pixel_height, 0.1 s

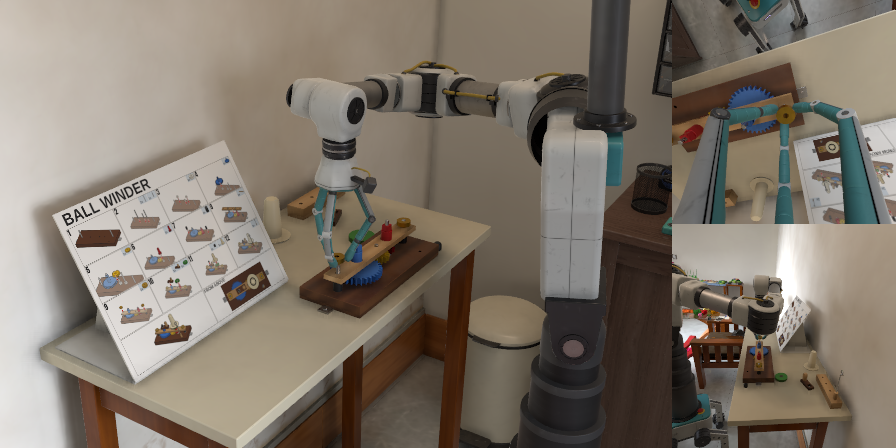R 10 774 1499, 0 100 0, -98 0 -19, 25, tips 0 -17 199, 18 11 199, -16 10 199. Base. Camera 869, 0 43 90, 100 -1 0

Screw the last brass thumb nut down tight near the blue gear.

R338257091500500500485t500507498i486494496m514495495 B500500500
